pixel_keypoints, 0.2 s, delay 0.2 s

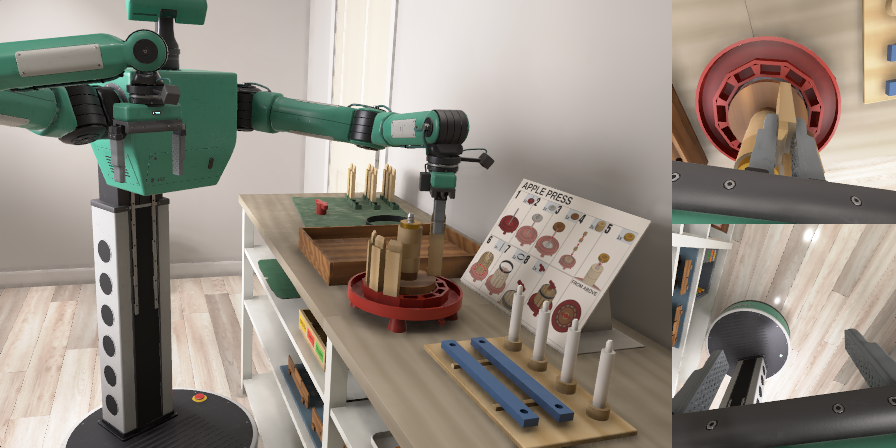R -333 -94 1113, -5 97 26, -64 17 -75, 110. L 214 6 1306, -4 97 25, -7 25 -97, 13. Base. Camera 530, 5 -97 -26

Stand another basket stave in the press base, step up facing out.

R313320500 L583431456579520461577516452 B500500500
